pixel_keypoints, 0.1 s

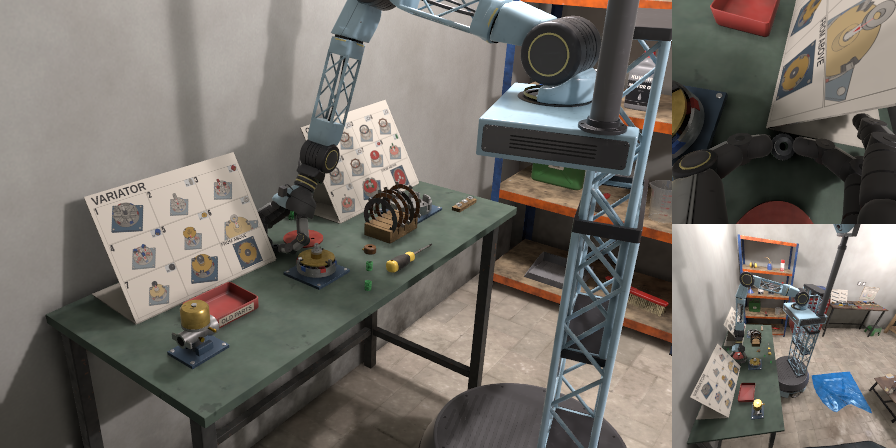R -165 63 1804, -44 89 -10, -81 -34 48, 24, tips 0 -26 158, 30 97 175, 0 21 160, -30 109 170. Camera 832, 0 -91 -42

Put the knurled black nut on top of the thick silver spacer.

R457474500442537502433530498t500502499i500508496m500495498r500505496
